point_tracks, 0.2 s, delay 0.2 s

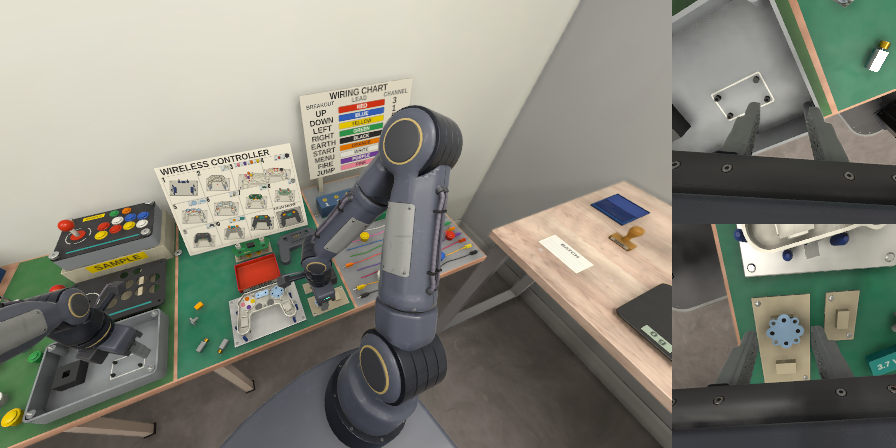R -45 212 731, -1 66 75, -39 -70 60, 51. L -473 296 591, 0 66 75, 99 11 -10, 45. Base. Camera 1529, 0 -66 -75
0: (317.8, 275.5, 0.641)
1: (324.0, 307.5, 0.709)
2: (315.2, 286.0, 0.752)
10: (95.9, 332.3, 0.501)
11: (145.1, 351.9, 0.588)
12: (119.8, 347.5, 0.594)
base: (0.000, 0.000, 0.000)

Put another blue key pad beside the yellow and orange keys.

0: (317.7, 276.0, 0.646)
1: (324.4, 307.9, 0.714)
2: (315.5, 286.7, 0.758)
10: (95.9, 332.4, 0.501)
11: (145.1, 351.9, 0.588)
12: (119.8, 347.5, 0.594)
